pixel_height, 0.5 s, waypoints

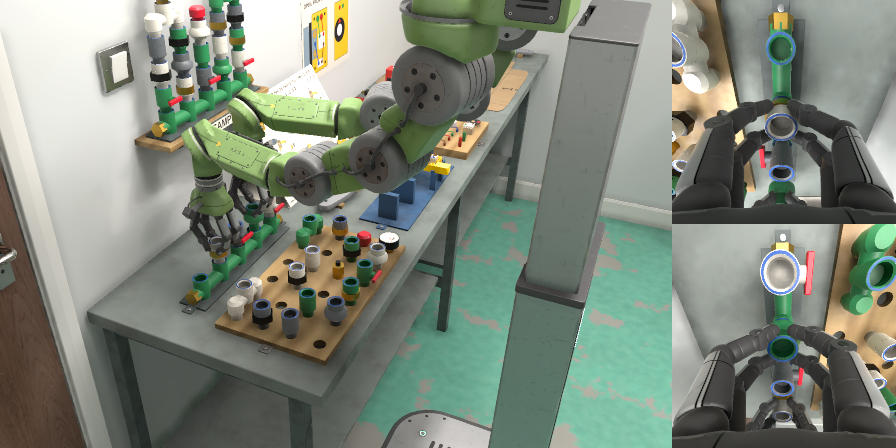R -200 802 1372, -2 100 0, 91 1 -41, 7, tips 19 -12 145, 18 11 145, -18 13 145, -18 -15 146. L -271 817 1239, 0 100 1, -89 0 46, 14, tips 20 10 145, 18 -20 146, -18 -17 146, -18 12 145. Base. Camera 904, 0 53 85, 100 0 0

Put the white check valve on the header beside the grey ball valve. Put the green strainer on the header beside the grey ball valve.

R252215078500500499493t499512494i500479489m500477488r500524488 L215243087499500500486t498486493i500527488m500528487r500477488 B500500500
